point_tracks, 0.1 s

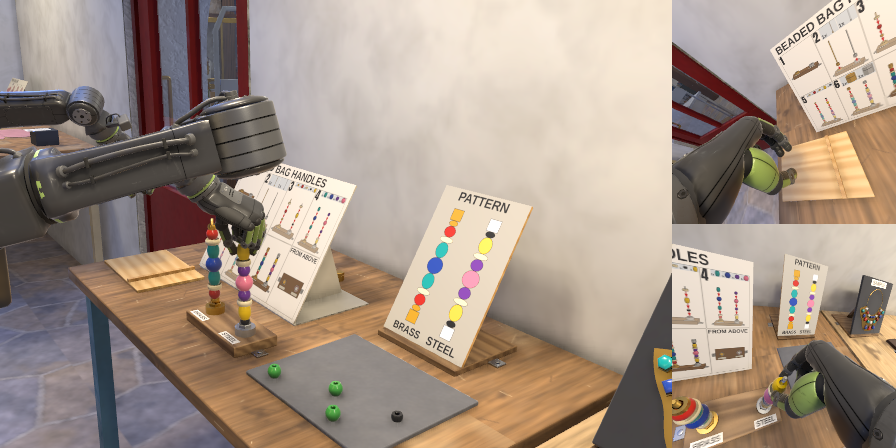R -162 43 1151, -2 83 55, 100 2 1, 9, tips 16 29 124, 15 62 125, 7 45 64, -10 43 57, -21 41 52. L -444 -76 1476, -1 96 28, -60 22 -77, 25, tips 15 -27 125, 23 -67 125, 6 -66 126, -10 -40 66, -21 -39 60. Base. Camera 547, 2 -96 -27
0: (239.0, 188.9, 1.085)
1: (234.7, 247.4, 1.151)
2: (251.4, 247.7, 1.152)
3: (0.016, 0.029, 0.124)
4: (0.015, 0.062, 0.125)
5: (0.007, 0.045, 0.064)
6: (-0.010, 0.043, 0.057)
7: (-0.021, 0.041, 0.052)
10: (134.3, 136.3, 1.442)
11: (130.2, 191.1, 1.459)
12: (146.6, 187.5, 1.493)
13: (0.015, -0.027, 0.125)
14: (0.023, -0.067, 0.125)
15: (0.006, -0.066, 0.126)
16: (-0.010, -0.040, 0.066)
17: (-0.021, -0.039, 0.060)
base: (0.000, 0.000, 0.000)

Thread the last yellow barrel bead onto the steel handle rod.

0: (238.9, 188.2, 1.083)
1: (234.6, 247.0, 1.149)
2: (251.3, 247.2, 1.149)
3: (0.016, 0.028, 0.124)
10: (134.4, 136.4, 1.442)
11: (130.2, 191.1, 1.459)
12: (146.7, 187.6, 1.493)
15: (0.006, -0.067, 0.125)
17: (-0.021, -0.039, 0.059)
